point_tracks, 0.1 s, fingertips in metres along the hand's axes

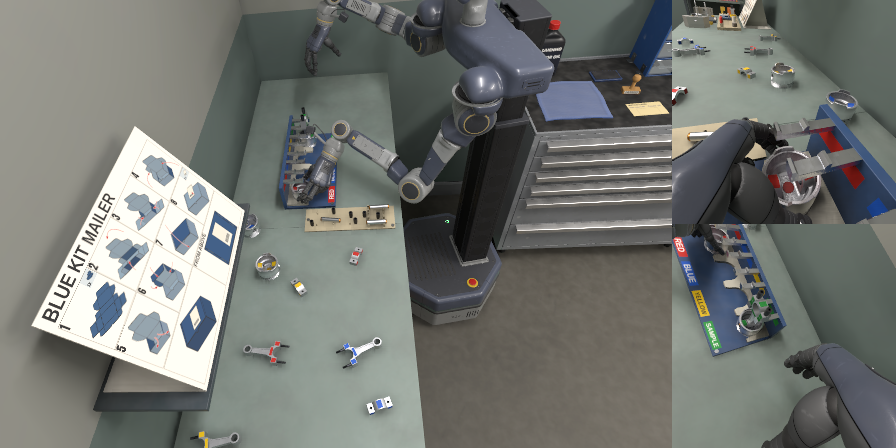R -36 -602 1588, 30 49 82, -78 62 -8, 96, tips 15 -12 123, 21 106 124, 4 106 125, -13 107 122, -28 104 102. L -113 -119 1456, -59 51 63, 2 -77 64, 78, tips 15 0 125, 24 -94 125, 6 -93 126, -10 -41 65, -21 -39 59. Base. Camera 1074, -9 -63 -77
0: (314.2, 34.5, 1.490)
1: (337.4, 52.8, 1.592)
2: (313.1, 71.1, 1.583)
3 thumb: (0.015, -0.012, 0.123)
4 index: (0.021, 0.106, 0.124)
5 middle: (0.004, 0.106, 0.125)
6 ring: (-0.013, 0.107, 0.122)
7 little: (-0.028, 0.104, 0.102)
10: (321.8, 167.7, 1.381)
11: (302.9, 178.3, 1.488)
12: (300.9, 198.9, 1.425)
13 thumb: (0.015, 0.000, 0.125)
14 index: (0.024, -0.094, 0.125)
15 middle: (0.006, -0.093, 0.126)
16 ring: (-0.010, -0.041, 0.065)
17 little: (-0.021, -0.039, 0.059)
base: (0.000, 0.000, 0.000)

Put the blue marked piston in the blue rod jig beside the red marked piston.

0: (314.2, 34.5, 1.490)
1: (337.3, 52.8, 1.592)
2: (313.0, 71.1, 1.583)
10: (323.5, 166.9, 1.379)
11: (304.4, 177.6, 1.486)
12: (302.5, 198.2, 1.422)
15 middle: (0.006, -0.093, 0.125)
16 ring: (-0.010, -0.040, 0.066)
